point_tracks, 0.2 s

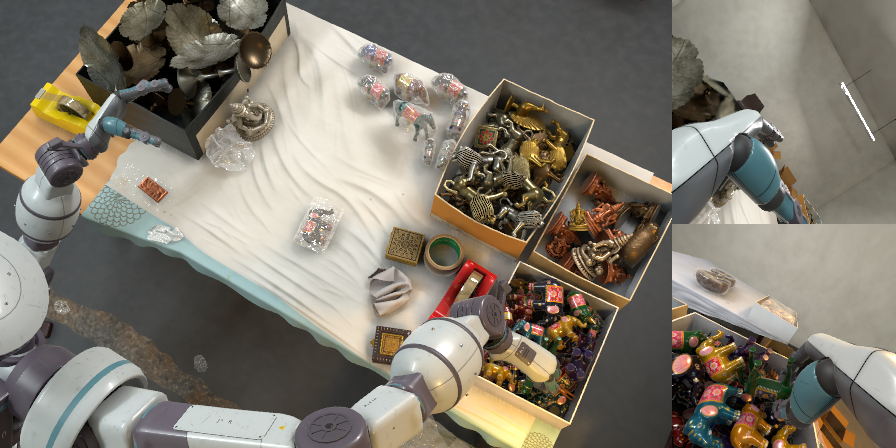R 432 325 1556, 23 47 85, 77 45 -45, 22, tips 21 36 153, 30 82 155, 6 76 154. L -401 -250 1608, 100 1 -10, -4 94 -33, 119, tips 21 13 152, 30 -130 154, 6 -130 154. Camera 1680, -4 -39 -92
0: (533.5, 355.2, 1.454)
1: (524.6, 366.9, 1.566)
2: (542.0, 377.5, 1.547)
3: (0.021, 0.036, 0.153)
4: (0.030, 0.082, 0.155)
5: (0.006, 0.076, 0.154)
10: (105.6, 112.1, 1.620)
11: (153.0, 139.8, 1.585)
12: (160.8, 84.8, 1.631)
13: (0.021, 0.013, 0.152)
14: (0.030, -0.130, 0.154)
15: (0.006, -0.130, 0.154)

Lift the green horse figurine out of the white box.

0: (532.4, 355.4, 1.445)
1: (526.6, 369.0, 1.553)
2: (537.8, 375.8, 1.541)
3: (0.023, 0.048, 0.150)
4: (0.029, 0.071, 0.152)
5: (0.006, 0.075, 0.154)
10: (105.5, 112.2, 1.620)
11: (153.0, 139.8, 1.585)
12: (160.7, 84.8, 1.631)
